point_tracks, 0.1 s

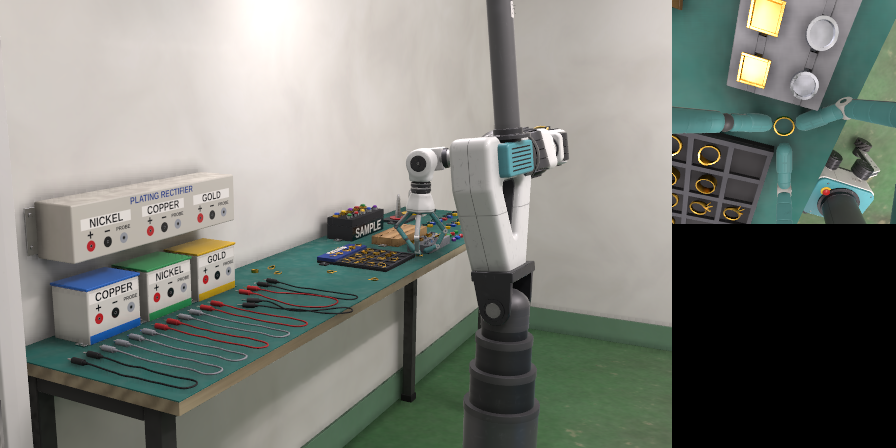R 246 107 2315, 0 98 20, 74 13 -66, 25, tips 0 -19 167, 17 9 167, -16 10 168. Base. Camera 542, 0 -98 -19
0: (419.2, 219.3, 2.292)
1: (412.1, 257.9, 2.330)
2: (424.5, 260.5, 2.300)
3: (0.000, -0.019, 0.167)
4: (0.017, 0.009, 0.167)
5: (-0.016, 0.010, 0.168)
base: (0.000, 0.000, 0.000)

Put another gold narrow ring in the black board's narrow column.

0: (419.3, 221.5, 2.293)
1: (412.1, 260.0, 2.331)
2: (424.6, 262.6, 2.301)
4: (0.016, 0.009, 0.167)
5: (-0.017, 0.009, 0.168)
